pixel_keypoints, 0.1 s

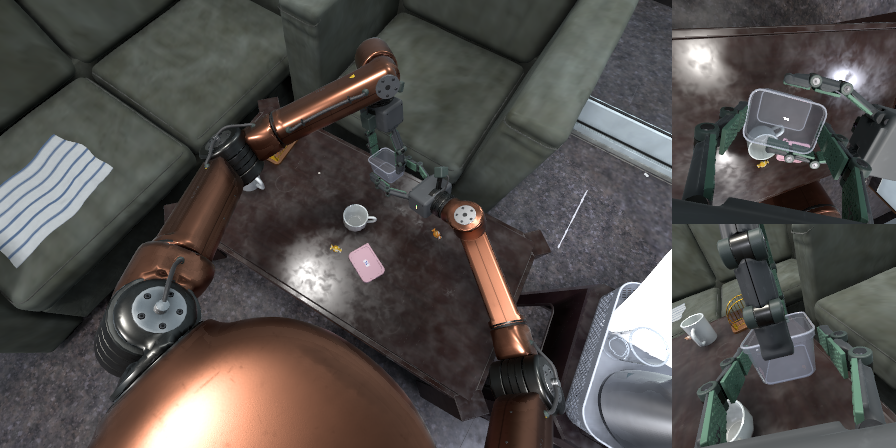R 148 -155 887, -59 -56 58, 78 -59 23, 90. L 139 -178 863, 22 59 78, 59 55 -59, 90. Camera 1367, 0 -36 -93

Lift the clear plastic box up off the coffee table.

R583448500542426505560406495 L545346500563414503537390497
